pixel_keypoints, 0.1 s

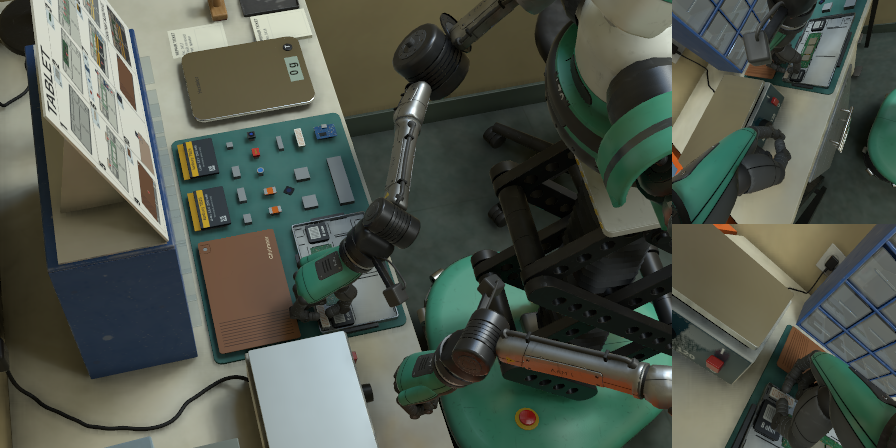R -23 142 1566, -1 58 82, -97 17 -14, 2, tips 18 34 107, 19 57 108, 6 45 64, -10 42 58, -21 41 52. L 143 246 1417, 30 64 71, 89 8 -44, 0, tips 32 -78 94, 29 -110 121, 5 -41 64, -10 -38 59, -22 -37 55. Base. Camera 1370, 1 -58 -82

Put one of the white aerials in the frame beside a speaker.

R484575500490635500479638501t501502499i500498499m500500500r500500500l501499501 L580692500t500500500m500500500r500501500l501500500 B500500500
